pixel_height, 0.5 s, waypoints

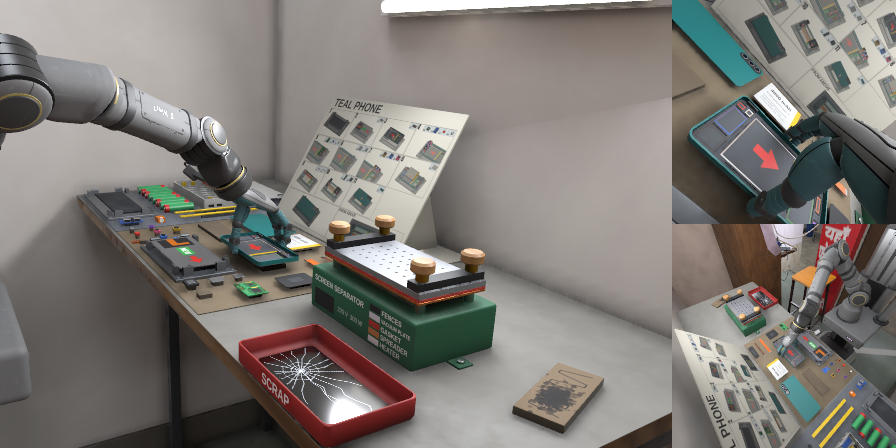R -121 328 1030, 0 100 0, 84 0 54, 74, tips 13 -4 104, 18 82 105, 3 82 105. Base. Camera 353, 1 26 96, 100 -4 0

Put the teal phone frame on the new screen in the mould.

R233226060500500500486t500506501i500497501m500497500 B500500500
